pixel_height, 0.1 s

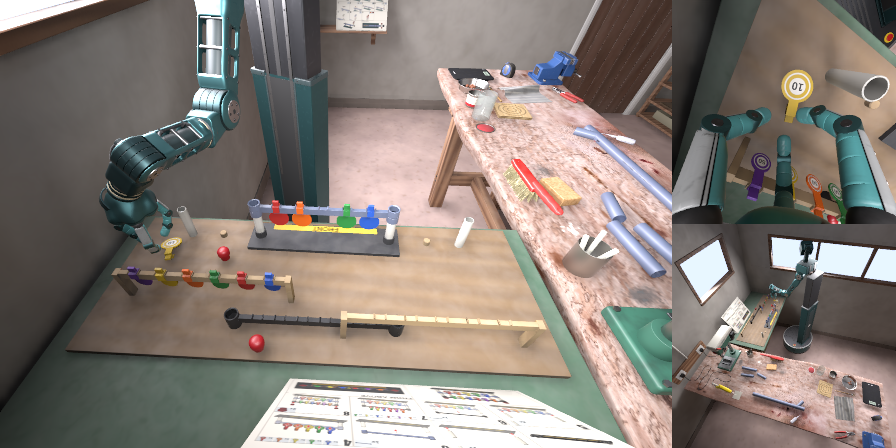R -426 529 480, -3 100 7, 100 3 -3, 35, tips 0 -26 152, 22 13 152, -22 13 152. Base. Camera 612, 0 71 71, 100 -1 0

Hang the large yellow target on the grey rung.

R155244081504516502493t500504499i495497499m505497499
